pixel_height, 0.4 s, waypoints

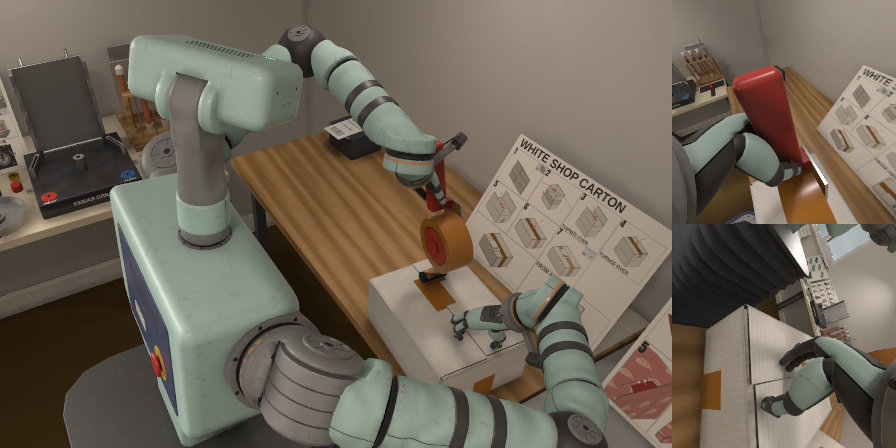R 256 870 724, 8 97 25, -91 -3 41, 48, tips 11 11 104, 18 71 105, 3 72 105. L 184 678 898, 58 81 4, 41 -25 -88, 16, tips 13 -23 104, 19 -51 105, 3 -52 105. Base. Camera 997, 0 64 77, 100 0 0

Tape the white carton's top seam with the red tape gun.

R478340124500500500505t502496500i500501500m500500500 L435200310500500500485t506463481i497522489m501514493 B500500500
